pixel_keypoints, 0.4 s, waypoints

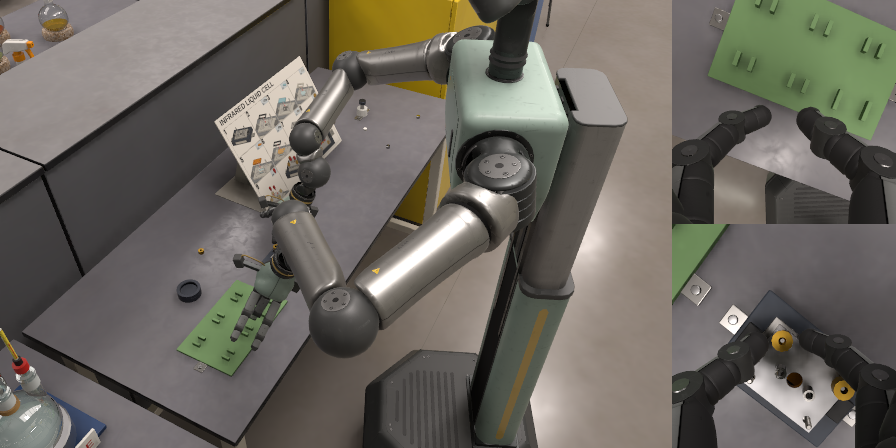R -149 50 1550, -42 73 53, -26 -66 70, 21, tips 0 -20 145, 23 99 133, 0 19 147, -23 101 130. L -171 175 1310, -45 60 66, 17 -67 73, 17, tips 0 18 145, 23 -102 129, 0 -17 146, -23 -102 129. Base. Camera 1146, 0 -74 -67

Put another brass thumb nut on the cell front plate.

R454463489437526488434506492t500500500i500504496m500500500r500501499 L442574500422608502418632498t500500500i500501501m500500500r500500500 B500500500
